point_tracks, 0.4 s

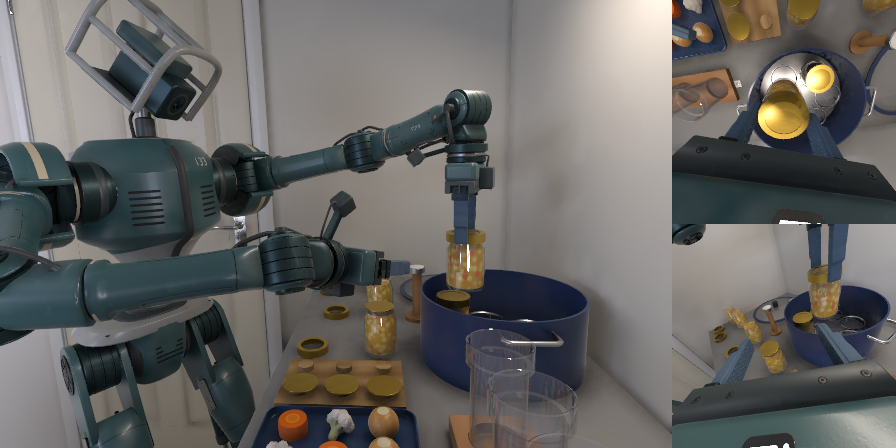R 64 63 630, 59 8 80, 80 7 -60, 90. L 225 15 681, 4 99 16, 47 -16 87, 64. Base. Camera 392, -4 -99 -17
0: (329.8, 262.1, 0.534)
1: (346.9, 257.9, 0.663)
2: (405.6, 266.7, 0.597)
10: (464.9, 162.1, 0.661)
11: (468.4, 227.6, 0.717)
12: (459.4, 236.4, 0.644)
base: (0.000, 0.000, 0.000)

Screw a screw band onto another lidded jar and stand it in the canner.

0: (329.6, 262.0, 0.534)
1: (346.7, 257.8, 0.663)
2: (405.4, 266.5, 0.598)
10: (464.4, 161.0, 0.662)
11: (467.5, 226.9, 0.714)
12: (459.3, 234.7, 0.648)
